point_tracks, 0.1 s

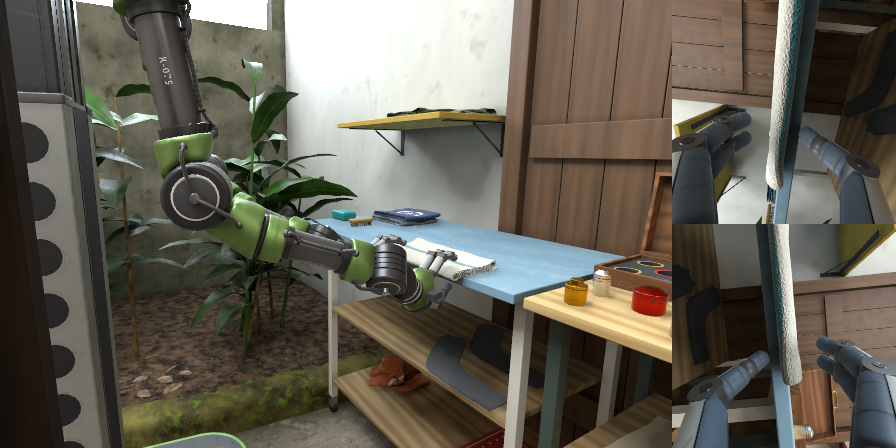R 246 117 902, 69 -15 71, -2 -98 -19, 52, tips 0 -25 145, 12 43 147, -12 44 147. L 162 90 1048, 89 -11 44, 3 98 19, 51, tips 0 25 145, 12 -43 146, -12 -43 146. Base. Camera 1073, 0 -98 -18
0: (416.1, 290.4, 0.816)
1: (445.1, 291.1, 0.908)
2: (446.2, 260.3, 0.895)
3: (0.000, -0.025, 0.145)
4: (0.012, 0.043, 0.147)
5: (-0.012, 0.044, 0.147)
10: (357.2, 265.2, 0.996)
11: (397.6, 271.1, 1.055)
12: (397.5, 244.4, 1.041)
13: (0.000, 0.025, 0.145)
14: (0.012, -0.043, 0.146)
15: (-0.012, -0.043, 0.146)
base: (0.000, 0.000, 0.000)

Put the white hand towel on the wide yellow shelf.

0: (416.1, 289.0, 0.816)
1: (445.2, 288.8, 0.907)
2: (446.2, 259.9, 0.894)
3: (0.000, -0.020, 0.145)
4: (0.012, 0.042, 0.147)
10: (357.2, 264.4, 0.995)
11: (397.6, 269.4, 1.054)
12: (397.5, 244.5, 1.041)
13: (0.000, 0.020, 0.145)
14: (0.012, -0.042, 0.146)
15: (-0.012, -0.042, 0.146)
